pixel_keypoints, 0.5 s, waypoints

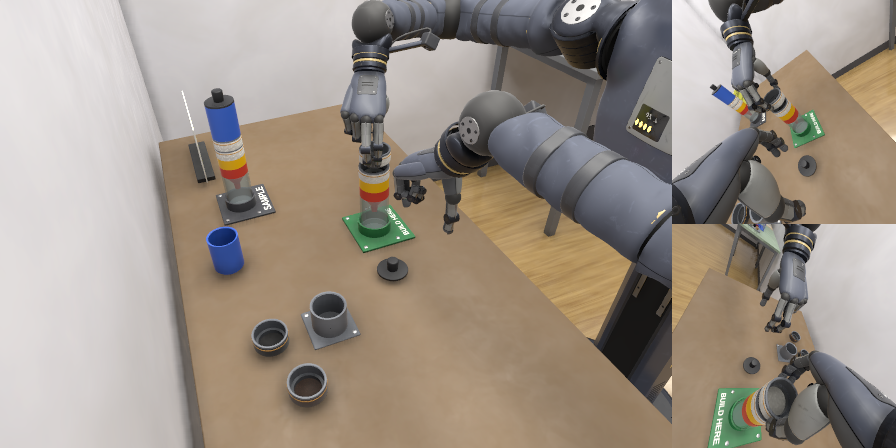R 71 -134 864, 6 78 62, -18 62 -76, 51, tips 14 12 125, 24 78 125, 6 78 125, -10 43 56, -22 42 51. L 144 -21 731, 5 78 63, 54 51 -68, 71, tips 15 -3 124, 24 -89 125, 6 -89 125, -10 -40 66, -21 -40 59. Camera 630, -5 -78 -63

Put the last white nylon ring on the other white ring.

R537308512539388504535411517t501514498i499493499m500494499r500499500l500500500 L597377501612502498571457502t500500500i500500500m500499500r500500500l500500500
